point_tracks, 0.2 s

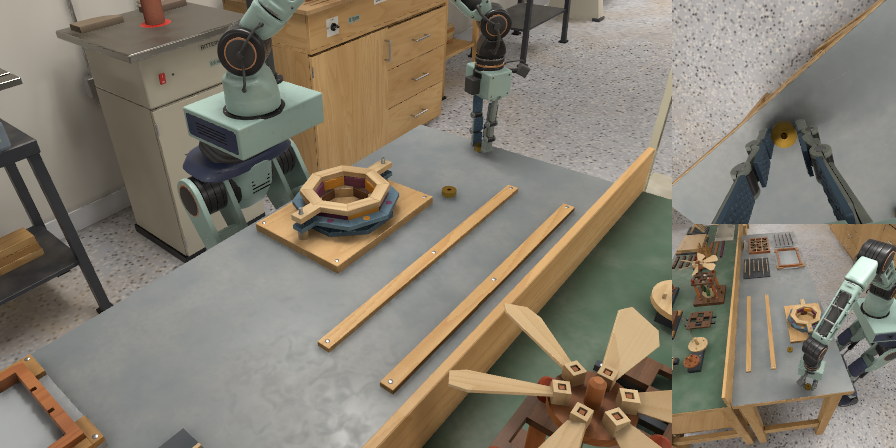R 352 -202 1382, 5 83 56, 37 50 -78, 31. Base. Camera 662, -5 -82 -56
0: (485.5, 91.9, 1.316)
1: (474.8, 135.4, 1.402)
2: (486.8, 143.6, 1.363)
base: (0.000, 0.000, 0.000)

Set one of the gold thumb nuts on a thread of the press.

0: (481.0, 87.8, 1.301)
1: (472.0, 133.2, 1.382)
2: (481.0, 139.1, 1.353)
